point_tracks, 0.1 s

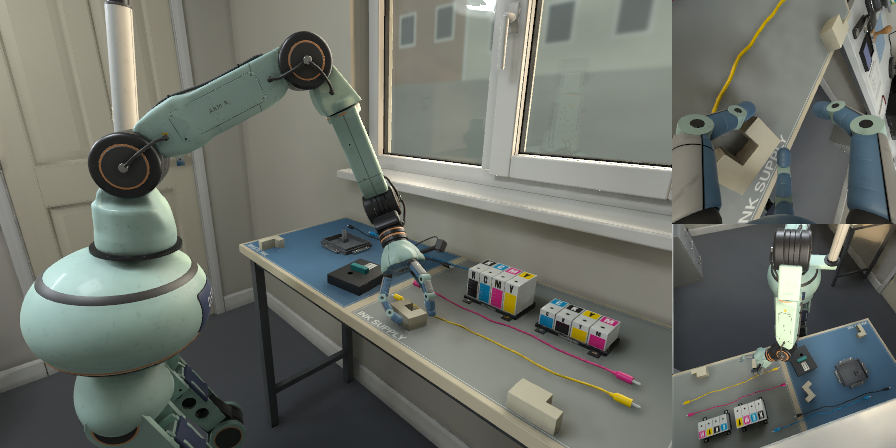R 169 176 769, 25 87 -42, -69 -14 -71, 73, tips 0 -45 146, 38 22 147, -38 22 146. Base. Camera 458, -3 -95 -31
0: (399.1, 255.8, 0.820)
1: (429.9, 309.1, 0.802)
2: (405.4, 309.9, 0.736)
3: (0.000, -0.045, 0.146)
4: (0.038, 0.022, 0.147)
5: (-0.038, 0.022, 0.146)
base: (0.000, 0.000, 0.000)

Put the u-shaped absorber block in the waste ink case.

0: (394.9, 252.4, 0.825)
1: (427.0, 304.0, 0.812)
2: (404.8, 305.8, 0.742)
4: (0.038, 0.023, 0.147)
5: (-0.039, 0.022, 0.146)
